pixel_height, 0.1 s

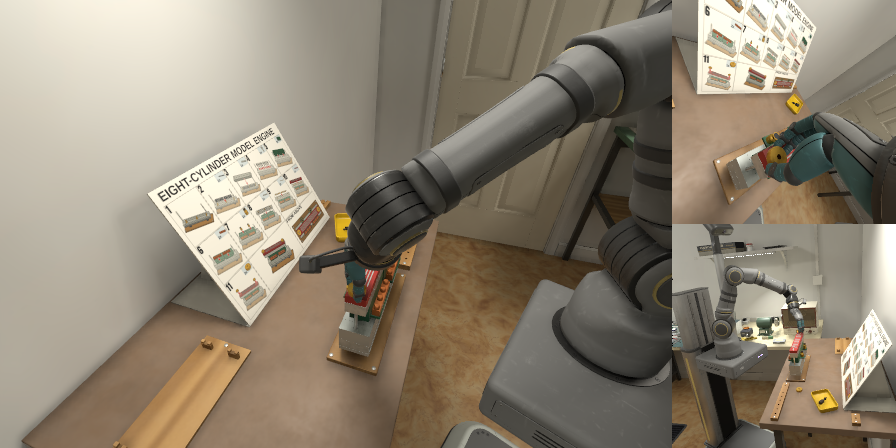R 27 352 371, 0 100 -1, -7 1 100, 21, tips 13 22 105, 20 55 105, 5 56 104. Base. Camera 521, -1 54 84, 100 1 0

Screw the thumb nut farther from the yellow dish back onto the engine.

R356285170501583499485t501520493i499492497m500493497 B500500500
